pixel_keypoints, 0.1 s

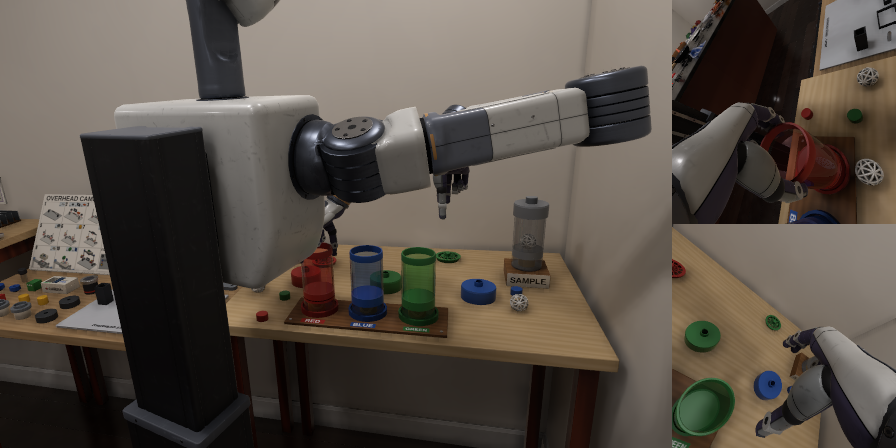R 250 -42 1078, 6 94 34, 23 -34 91, 96, tips 15 -12 123, 24 106 124, 7 107 125, -10 41 66, -22 40 60. L -48 74 1141, 4 95 30, 94 -14 30, 72, tips 16 -2 124, 24 -90 125, 6 -89 125, -10 -43 56, -22 -42 51. Base. Camera 1391, -5 -95 -30

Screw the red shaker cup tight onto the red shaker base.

R606396501605484501606461501i501501500m500500500r500500500l500500500 L477475501494542499465548503t499472499i499514500m501512499r500501501l501500500 B500500500
